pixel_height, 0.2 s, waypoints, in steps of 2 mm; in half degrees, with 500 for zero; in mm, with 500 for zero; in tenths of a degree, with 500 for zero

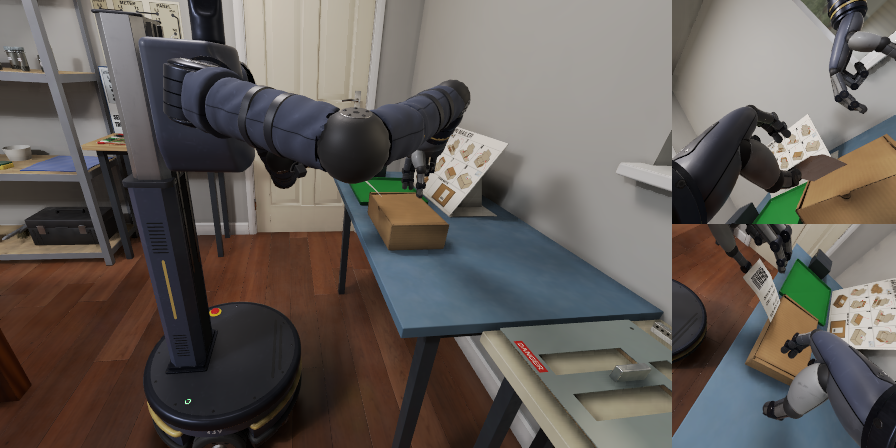R 204 243 719, 1 99 -14, -6 14 99, 77, tips 15 1 124, 23 93 125, 6 93 125, -10 41 66, -21 39 60. L 78 231 866, 80 53 29, -52 85 -13, 47, tips 15 -12 124, 24 -75 126, 6 -75 125, -10 -40 65, -22 -39 59. Base. Camera 1182, 3 44 90, 100 -6 0

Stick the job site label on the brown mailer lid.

R414186472499500500501t500502500i500500500m500501500l500500500 L358162477500500500495t500494500i500500500m500500500r500500501l500500501 B499500500
